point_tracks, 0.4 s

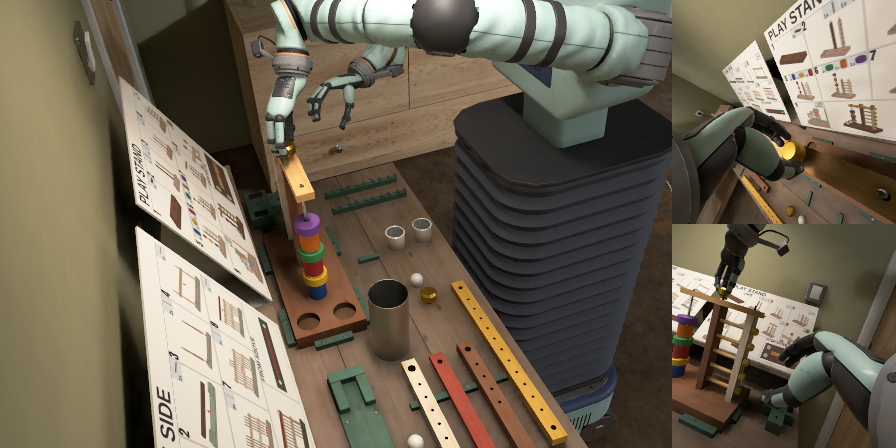R -12 -215 1305, -21 98 -3, -89 -20 -42, 46, tips 12 10 105, 18 69 105, 4 68 105. L -85 -135 1066, 10 76 64, 25 -64 72, 32, tips 12 -17 104, 18 -62 106, 3 -62 105. Base. Camera 882, -9 -76 -64
0: (341.1, 62.9, 1.308)
1: (343.1, 123.5, 1.318)
2: (314.7, 114.8, 1.291)
3: (0.012, 0.010, 0.105)
4: (0.018, 0.069, 0.105)
5: (0.004, 0.068, 0.105)
10: (273.3, 78.2, 0.989)
11: (289.2, 134.4, 1.085)
12: (279.6, 151.4, 1.047)
13: (0.012, -0.017, 0.104)
14: (0.018, -0.062, 0.106)
15: (0.003, -0.062, 0.105)
base: (0.000, 0.000, 0.000)

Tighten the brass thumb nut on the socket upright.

0: (341.0, 62.8, 1.309)
1: (343.0, 123.4, 1.319)
2: (314.6, 114.7, 1.291)
3: (0.013, 0.009, 0.105)
4: (0.018, 0.068, 0.105)
10: (273.7, 78.1, 0.990)
11: (288.5, 135.8, 1.083)
12: (280.4, 149.4, 1.053)
13: (0.012, -0.022, 0.104)
14: (0.018, -0.056, 0.106)
15: (0.003, -0.057, 0.105)
